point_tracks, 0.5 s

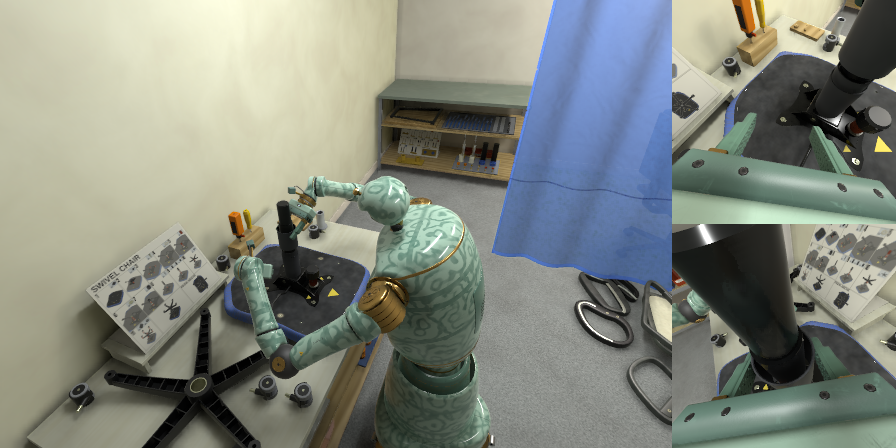R -184 30 1353, -54 82 -17, -73 -36 58, 70. L -276 169 1319, -6 15 99, 99 10 4, 75. Base. Camera 1745, -5 -82 -57
0: (303.3, 204.7, 1.374)
1: (293.2, 235.8, 1.327)
2: (277.4, 226.7, 1.380)
10: (252.9, 269.1, 1.201)
11: (271.5, 271.1, 1.321)
12: (245.2, 268.6, 1.317)
base: (0.000, 0.000, 0.000)

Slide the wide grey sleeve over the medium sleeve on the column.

0: (304.1, 211.7, 1.391)
1: (294.0, 242.4, 1.346)
2: (278.8, 233.5, 1.397)
10: (252.9, 269.1, 1.201)
11: (271.5, 271.0, 1.322)
12: (245.2, 268.5, 1.318)
